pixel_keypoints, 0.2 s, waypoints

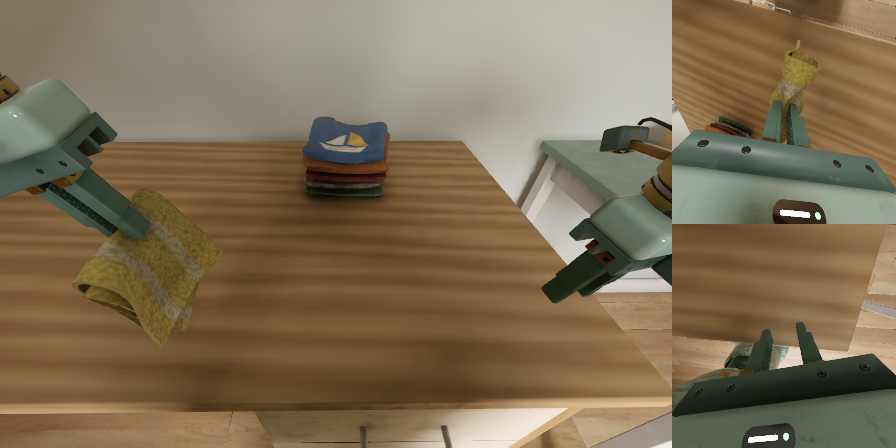R 261 69 310, -13 67 73, 96 -10 26, 34. L -205 3 274, 28 62 73, -96 21 20, 10. Base. Head 0 40. Camera 1162, 0 -77 -64

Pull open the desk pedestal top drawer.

L144337499280506498300499501 B484500500
